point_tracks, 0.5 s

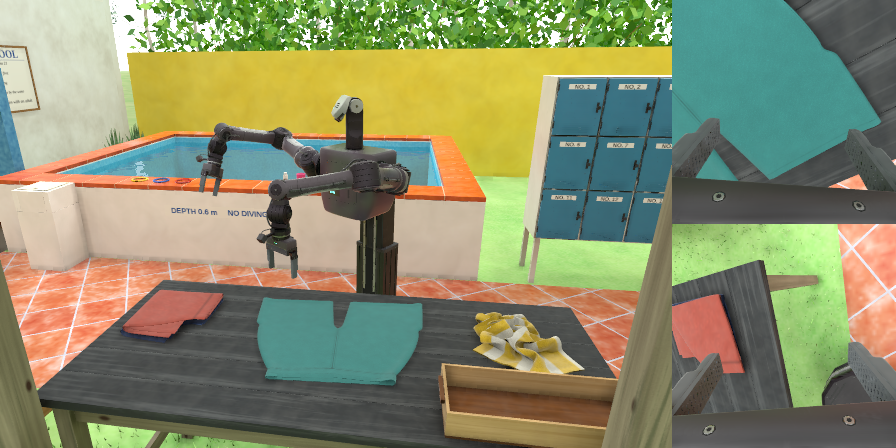R -581 -147 2049, -19 98 -3, 24 8 97, 110. L -186 159 1568, 1 94 34, -73 -22 65, 110. Base. Camera 898, -1 -94 -34
0: (212.9, 165.0, 2.053)
1: (199.9, 188.5, 1.986)
2: (214.7, 192.8, 2.112)
10: (280.0, 236.5, 1.528)
11: (269.8, 263.3, 1.610)
12: (294.2, 274.1, 1.526)
base: (0.000, 0.000, 0.000)

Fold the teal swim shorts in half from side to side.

0: (212.7, 180.8, 1.971)
1: (205.8, 204.2, 1.886)
2: (215.1, 210.7, 2.013)
10: (280.1, 236.6, 1.528)
11: (269.9, 263.4, 1.610)
12: (294.3, 274.2, 1.526)
